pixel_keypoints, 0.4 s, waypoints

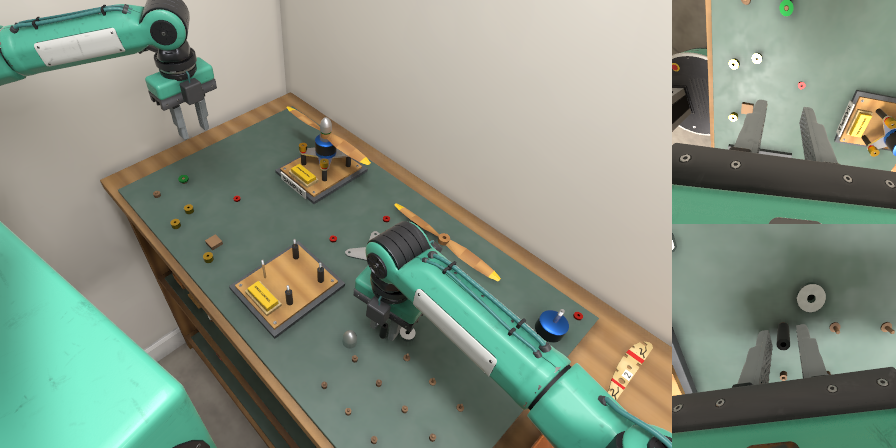R 85 180 814, -1 67 74, 79 46 -40, 26. L -279 -189 909, -1 67 74, 73 -50 46, 35. Base. Camera 769, 1 -67 -74

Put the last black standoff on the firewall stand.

R553593498542647493551657505 L344271500369346500345363500 B500500500
